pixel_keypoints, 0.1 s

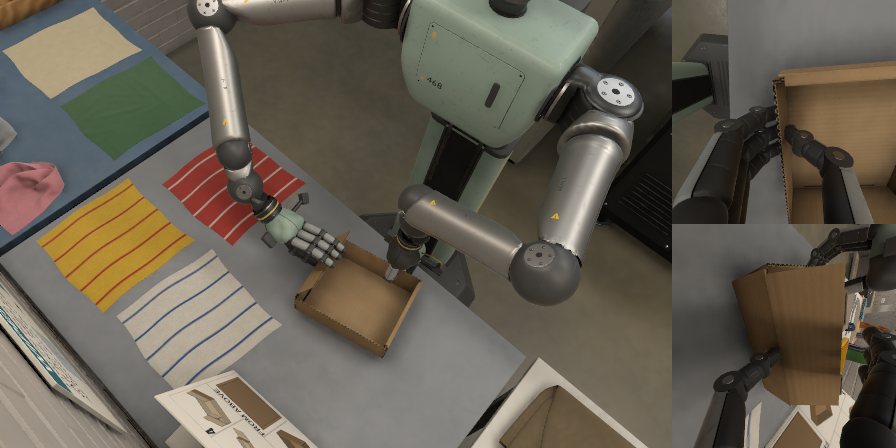R -49 82 1248, 62 69 37, 59 -10 -80, 88, tips 0 -13 146, 23 89 137, 0 93 135, -23 92 135. L 142 115 1289, -10 54 84, -61 63 -48, 0, tips 0 7 143, 23 -10 146, 0 -7 146, -23 -4 144. Base. Camera 1202, 8 -50 -86

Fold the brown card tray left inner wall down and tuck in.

R442497503468554493489548499t500503499i500489507m500489508r500489508 L568536504555578503560570503t500474484i500518493m500515493r500510495 B500500500
